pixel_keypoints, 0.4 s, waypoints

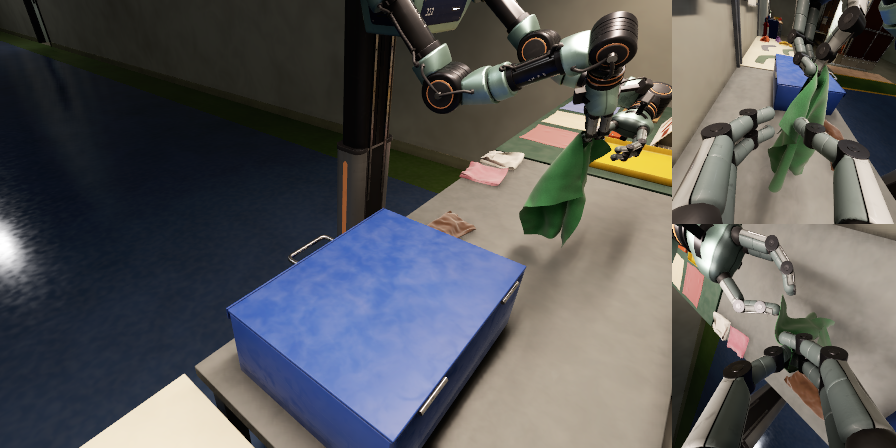R 563 -203 872, 35 49 80, -9 87 -49, 0, tips 0 3 143, 12 3 146, -12 5 147. L 637 -175 917, -72 59 -36, -68 -51 53, 20, tips 0 19 145, 12 -18 147, -12 -18 146. Base. Camera 1458, 0 -84 -54

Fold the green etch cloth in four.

R762301500751357500753367500t500524483i500477486m500475486 L791350496755381503776394498t500500500i500500499m500500500 B500500500
